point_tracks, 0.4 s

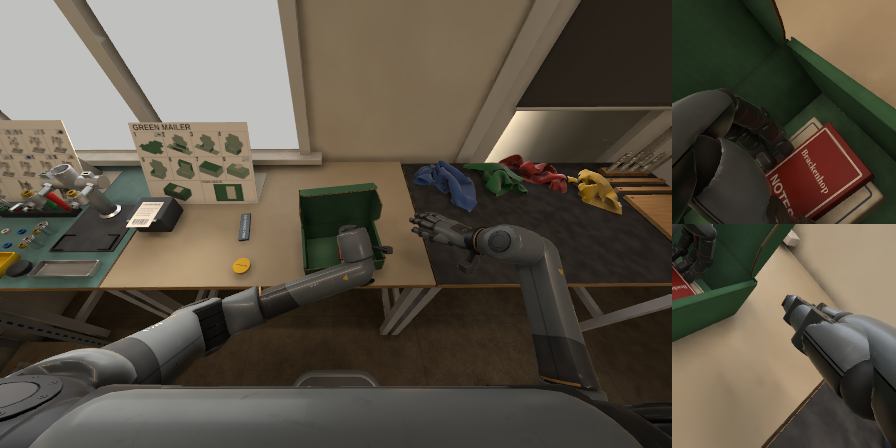R 282 69 652, -3 53 84, -42 -78 47, 28, tips 58 103 74, 33 143 97, 6 152 102, -22 144 97. L 54 82 743, -1 62 79, 4 79 -62, 54, tips 18 -10 124, 27 -81 125, 6 -80 125, -15 -78 121. Base. Head 0 52. Camera 1469, 0 -62 -79
0: (451.6, 224.8, 0.550)
1: (437.3, 253.5, 0.640)
2: (427.0, 239.9, 0.663)
3: (0.058, 0.103, 0.074)
4: (0.033, 0.143, 0.097)
5: (0.006, 0.152, 0.102)
6: (-0.022, 0.144, 0.097)
10: (354.0, 225.9, 0.649)
11: (352.3, 257.6, 0.720)
12: (350.4, 238.6, 0.766)
13: (0.018, -0.010, 0.124)
14: (0.027, -0.081, 0.125)
15: (0.006, -0.080, 0.125)
16: (-0.015, -0.078, 0.121)
base: (0.000, 0.000, 0.000)
head: (-0.001, 0.908)

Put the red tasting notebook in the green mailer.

0: (451.5, 224.8, 0.550)
1: (437.2, 253.5, 0.640)
2: (426.9, 239.8, 0.663)
3: (0.059, 0.103, 0.074)
4: (0.033, 0.142, 0.097)
6: (-0.022, 0.143, 0.098)
10: (353.6, 225.7, 0.648)
11: (352.1, 258.0, 0.719)
12: (350.0, 238.1, 0.766)
13: (0.018, -0.008, 0.124)
14: (0.027, -0.083, 0.125)
15: (0.006, -0.082, 0.125)
16: (-0.015, -0.080, 0.121)
head: (-0.002, 0.908)
